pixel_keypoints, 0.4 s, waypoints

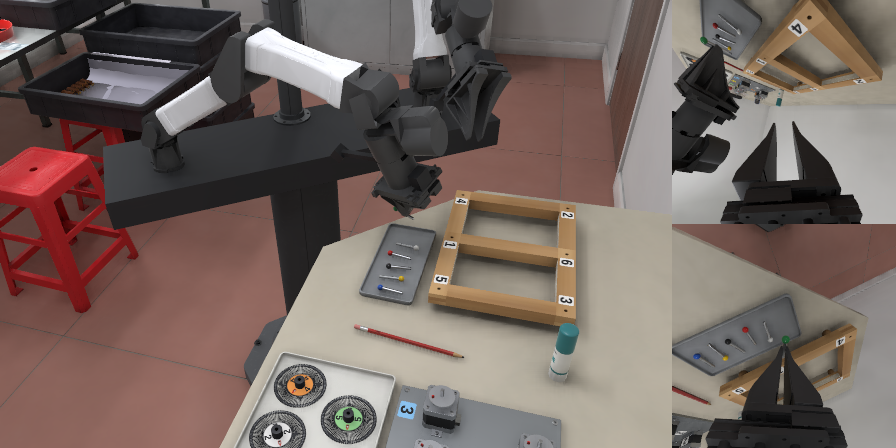R 121 -24 1062, 42 68 60, 64 -69 34, 4. L 243 -160 1061, 16 91 -39, 91 1 40, 22. Camera 703, -5 -80 -60

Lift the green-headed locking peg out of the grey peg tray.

R536403484560479490568470484 L619283500644366500625363500
